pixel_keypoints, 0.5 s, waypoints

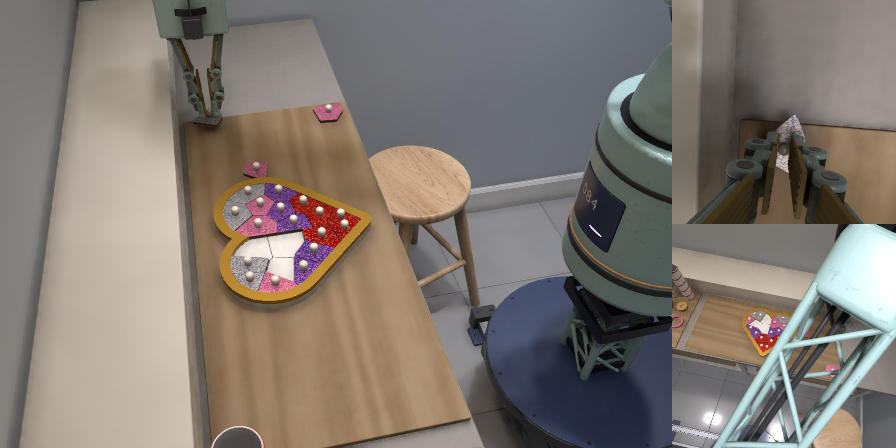R -248 -231 1285, 1 72 69, 99 -11 11, 12. Base. Camera 783, -1 -72 -70

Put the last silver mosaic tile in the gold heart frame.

R366233442371323445380318448 B500500500
